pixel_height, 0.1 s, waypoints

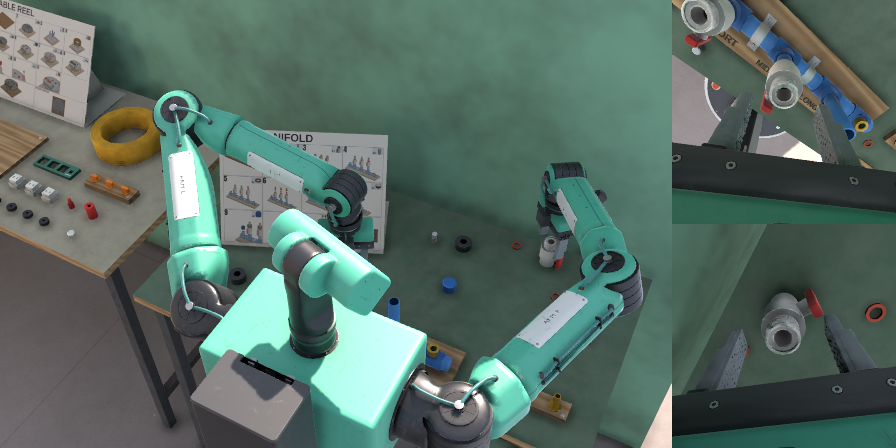R 455 1369 1259, 1 100 1, 23 1 -97, 72. L -32 1208 1062, 0 100 0, 100 0 1, 57. Base. Camera 1443, -3 71 70, 100 5 0

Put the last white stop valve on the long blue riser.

R550241074499500501460 L346265235500501500500 B500499500
